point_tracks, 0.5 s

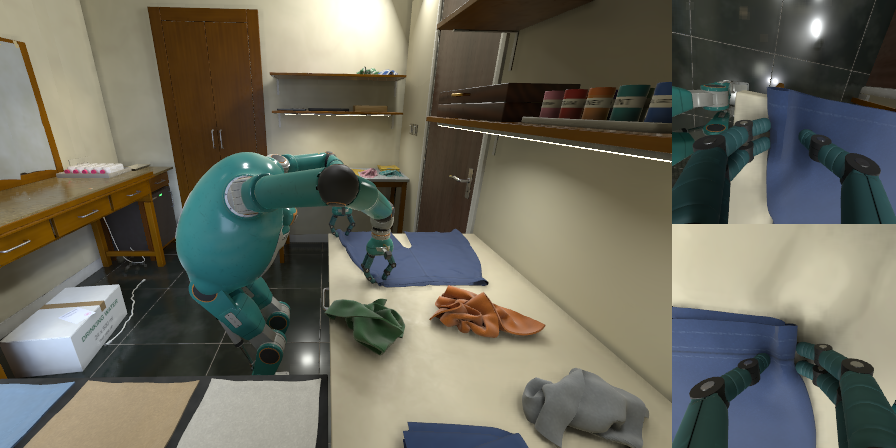R 141 178 1026, -1 93 36, -97 8 -24, 27, tips 0 -24 146, 12 21 147, -12 20 147. L 25 41 1381, -1 93 37, 99 -5 16, 30, tips 0 25 145, 12 -22 146, -12 -22 146. Base. Camera 1347, 1 -93 -36
0: (379.0, 243.3, 0.983)
1: (383.3, 274.8, 1.031)
2: (370.2, 276.5, 1.020)
3: (0.000, -0.024, 0.146)
4: (0.012, 0.021, 0.147)
5: (-0.012, 0.020, 0.147)
10: (341.1, 206.9, 1.337)
11: (345.9, 231.6, 1.385)
12: (335.2, 232.2, 1.377)
13: (0.000, 0.025, 0.145)
14: (0.012, -0.022, 0.146)
15: (-0.012, -0.022, 0.146)
base: (0.000, 0.000, 0.000)

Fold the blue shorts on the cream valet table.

0: (378.9, 244.1, 0.984)
1: (381.3, 275.9, 1.031)
2: (371.1, 277.1, 1.021)
3: (0.000, -0.022, 0.146)
4: (0.012, 0.012, 0.147)
5: (-0.012, 0.010, 0.147)
10: (341.1, 207.5, 1.338)
11: (344.9, 232.3, 1.386)
12: (335.5, 232.8, 1.378)
14: (0.012, -0.015, 0.146)
15: (-0.012, -0.015, 0.146)
